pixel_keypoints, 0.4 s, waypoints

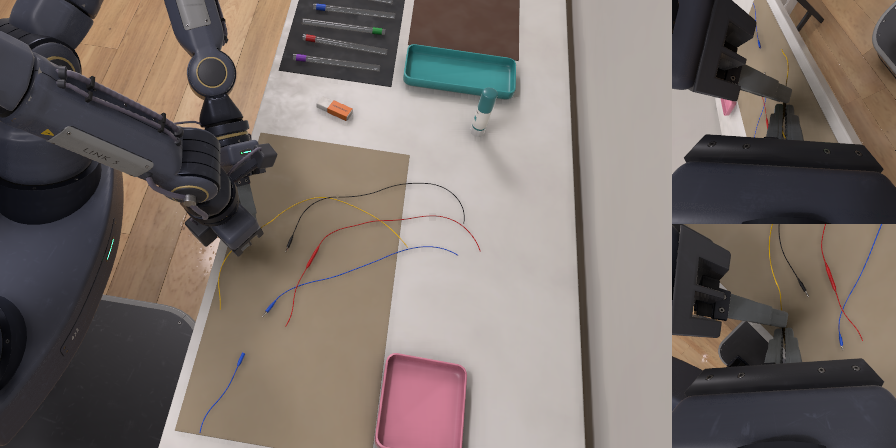R -141 23 983, 12 40 91, 69 62 -37, 4. L -128 4 1000, 22 97 13, -49 0 87, 4. Camera 885, 4 -54 -84

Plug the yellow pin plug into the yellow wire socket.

R381467501400513501408525502 L397379503413499500418499504
